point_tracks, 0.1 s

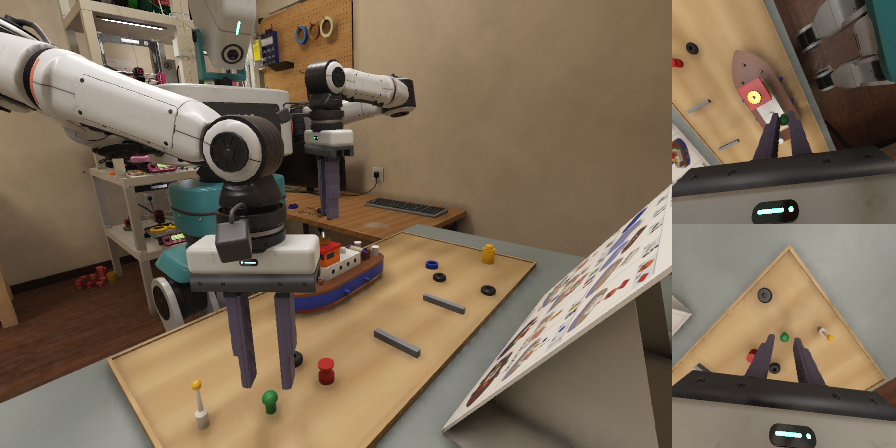R -80 176 390, 3 96 28, -100 1 8, 35. L -13 -27 700, 3 96 29, -47 -25 85, 17. Base. Camera 1161, -3 -96 -29
0: (257.9, 279.7, 0.356)
1: (290.5, 373.1, 0.388)
2: (244.5, 371.7, 0.392)
10: (326.8, 152.6, 0.665)
11: (324.8, 208.5, 0.716)
12: (332.7, 212.3, 0.684)
base: (0.000, 0.000, 0.000)

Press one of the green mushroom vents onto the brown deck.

0: (257.7, 279.9, 0.356)
1: (290.4, 373.2, 0.388)
2: (244.3, 371.9, 0.392)
10: (309.4, 144.2, 0.618)
11: (310.3, 205.4, 0.662)
12: (314.6, 207.5, 0.645)
